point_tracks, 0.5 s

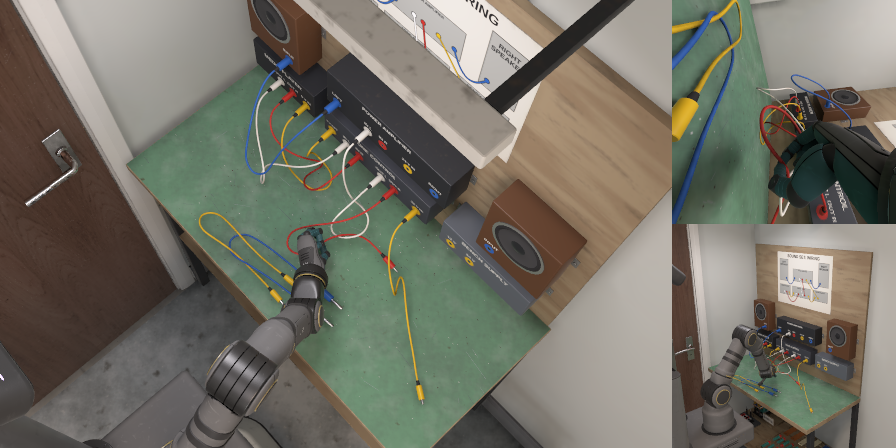R -24 35 1648, 45 -20 87, -37 -93 -2, 0, tips 15 31 90, 16 43 91, 6 37 56. Base. Camera 1593, 0 -39 -92
0: (293.6, 254.2, 1.544)
1: (325.0, 245.1, 1.649)
2: (321.3, 235.9, 1.648)
3: (0.015, 0.031, 0.090)
4: (0.016, 0.043, 0.091)
5: (0.006, 0.037, 0.056)
base: (0.000, 0.000, 0.000)

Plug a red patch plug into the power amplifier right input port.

0: (291.6, 240.0, 1.470)
1: (324.6, 231.3, 1.574)
2: (320.8, 221.7, 1.574)
3: (0.016, 0.046, 0.082)
4: (0.019, 0.030, 0.082)
5: (0.006, 0.038, 0.053)
